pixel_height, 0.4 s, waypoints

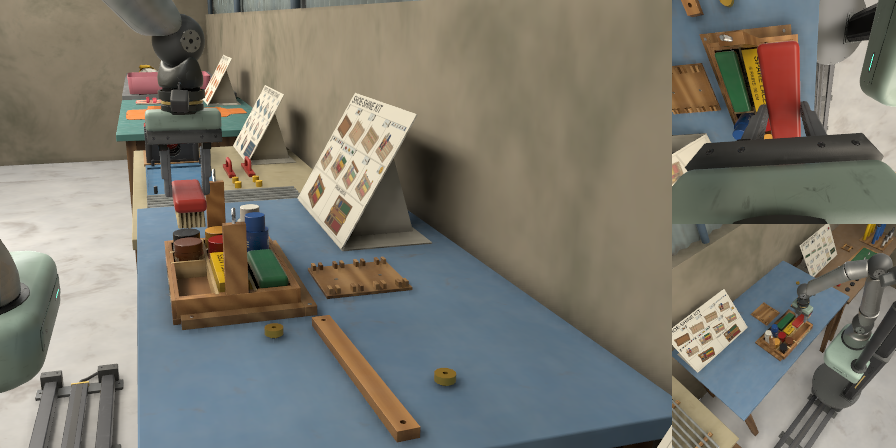R -234 254 1068, 0 100 0, -96 0 -26, 46. Base. Camera 441, 0 28 96, 100 0 0

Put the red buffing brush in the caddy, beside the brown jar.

R189234110500500500490 B500500500
